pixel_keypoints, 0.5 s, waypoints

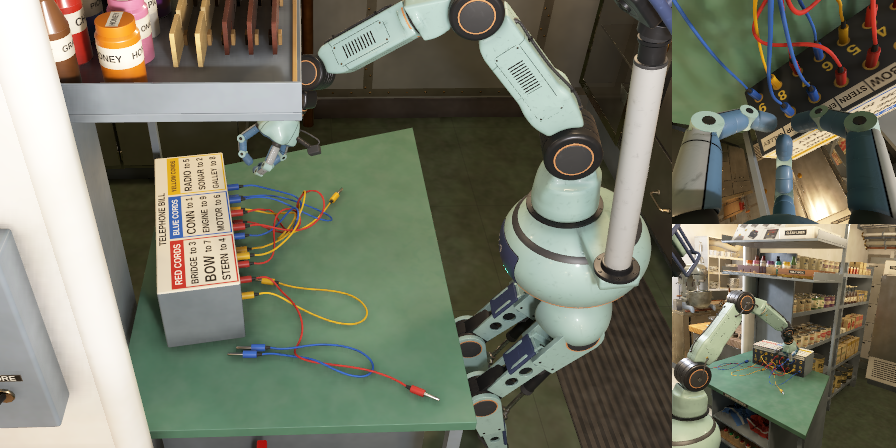R -178 -120 1613, -53 75 40, -62 -2 -79, 17, tips 0 -17 133, 14 9 133, -14 9 133. Base. Camera 1112, 2 -76 -65

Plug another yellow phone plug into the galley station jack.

R443343487425408495414408499t500499500i501500500m500500500 B500500500
